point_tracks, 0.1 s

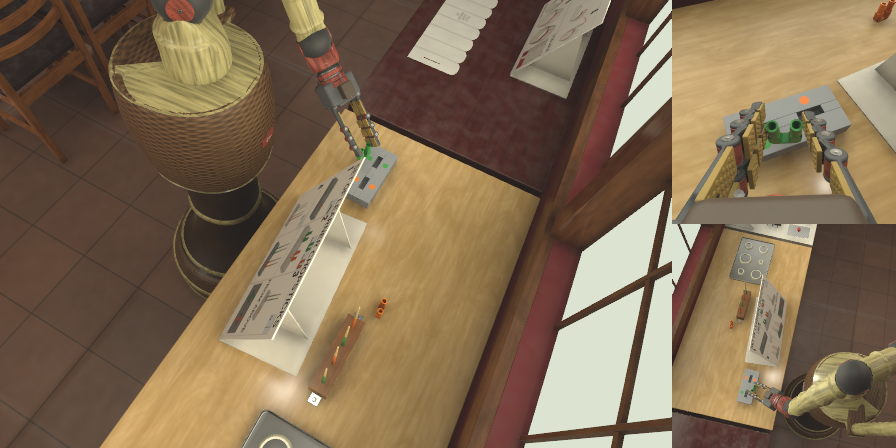R 72 -206 1155, 45 82 35, -74 56 -37, 39. Base. Camera 1021, 7 -47 -88
0: (342.4, 100.6, 1.113)
1: (371.1, 137.6, 1.166)
2: (354.7, 149.0, 1.144)
base: (0.000, 0.000, 0.000)

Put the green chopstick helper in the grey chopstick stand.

0: (346.1, 106.4, 1.112)
1: (376.9, 138.8, 1.171)
2: (364.5, 151.9, 1.148)
